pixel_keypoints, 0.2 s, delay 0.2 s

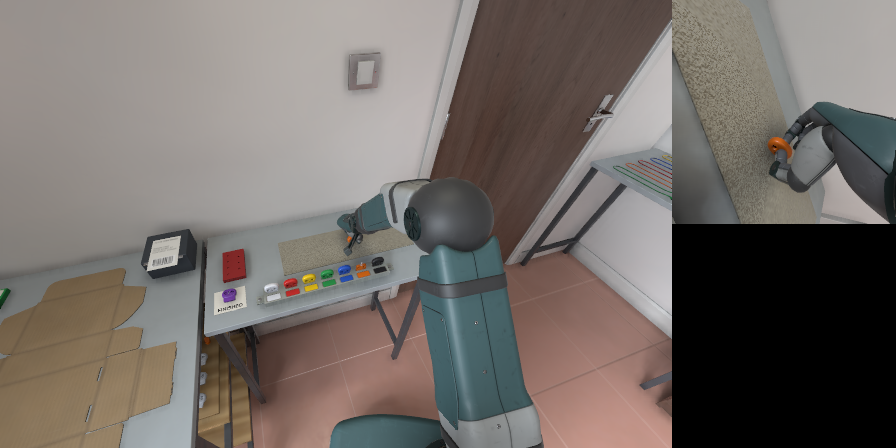R 58 44 919, 28 52 81, -61 -55 57, 2, tips 18 34 106, 18 57 108, 7 44 69. Base. Head 7 44. Camera 683, 0 -72 -69

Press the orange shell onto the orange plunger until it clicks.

R507487496517518499515515493t500504498i501494497m500500497
